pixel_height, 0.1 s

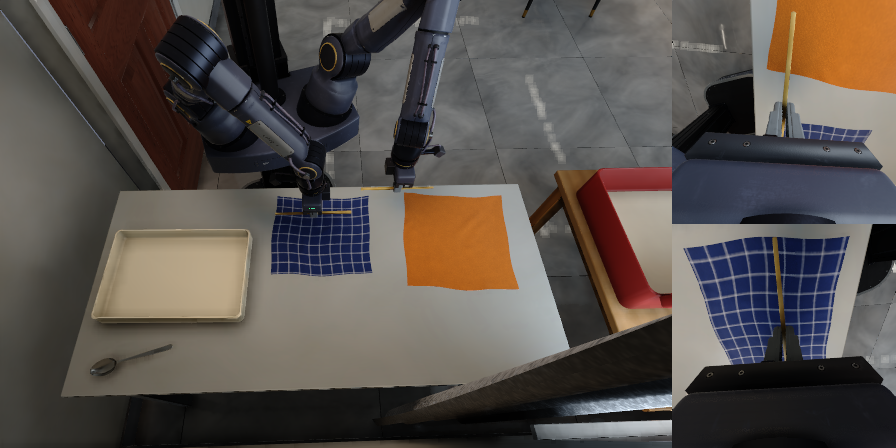R -50 899 536, 0 100 0, -3 0 100, 5. L 185 900 621, 0 100 0, 4 0 -100, 5. Base. Camera 986, 1 88 48, 100 -1 0

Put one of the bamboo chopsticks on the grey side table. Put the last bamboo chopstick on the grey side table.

R313210087500500500495 L396186086500500500495 B500499519
